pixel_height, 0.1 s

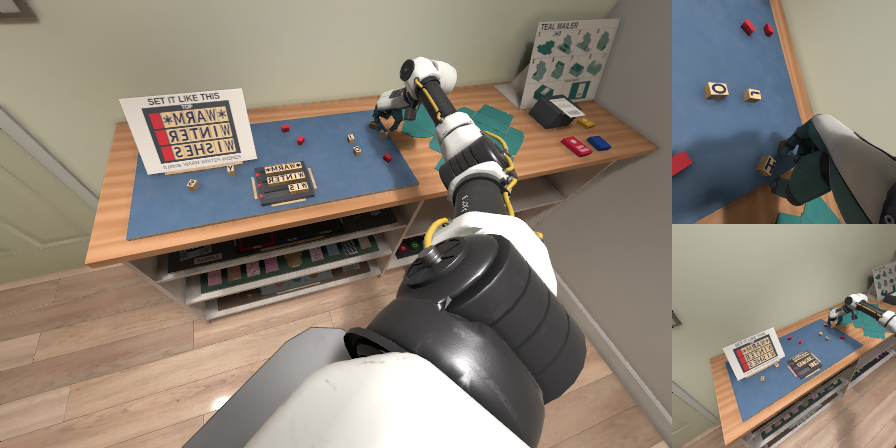R 196 515 730, 13 97 22, -87 1 49, 17, tips 15 25 124, 15 70 126, 6 44 74, -10 40 66, -21 39 60. Base. Head -47 52. Camera 567, 6 83 56, 100 -7 0

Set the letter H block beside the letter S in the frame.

R384129038500501501501t500500500i500500500m500501499r500500500l500500500 B500500500
